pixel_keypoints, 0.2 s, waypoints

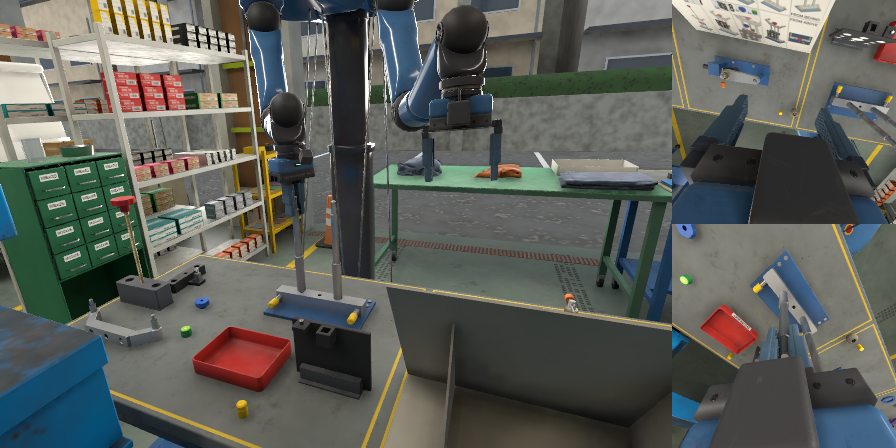R -97 -35 854, 5 95 31, 77 -23 59, 15. L 212 -85 617, 5 98 19, -91 -3 40, 94. Base. Camera 1231, -4 -95 -31

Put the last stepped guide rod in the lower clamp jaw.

R454401501450479498466473504 L623313499589424501658422501 B500500500
